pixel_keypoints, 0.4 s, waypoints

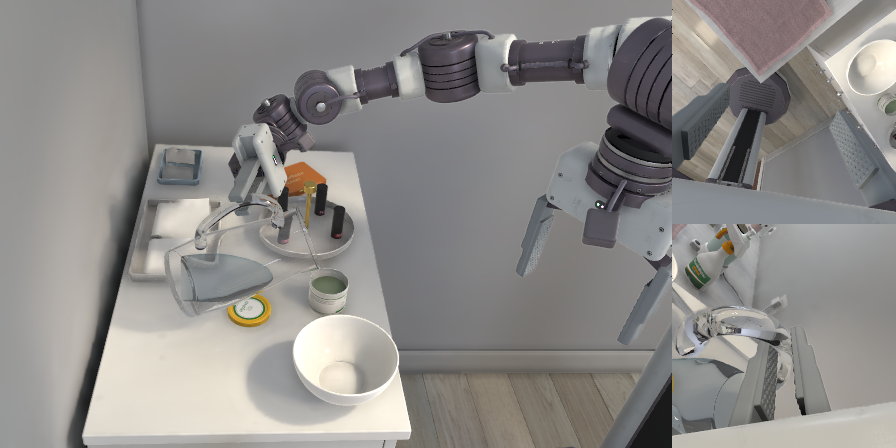R -141 -23 936, -21 66 -72, -24 -75 -61, 15. L 234 68 630, -10 79 60, -66 -50 55, 104. Camera 771, 10 -79 -60

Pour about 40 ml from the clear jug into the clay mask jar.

R439417516418491506415474516 L785450500687551500798659500
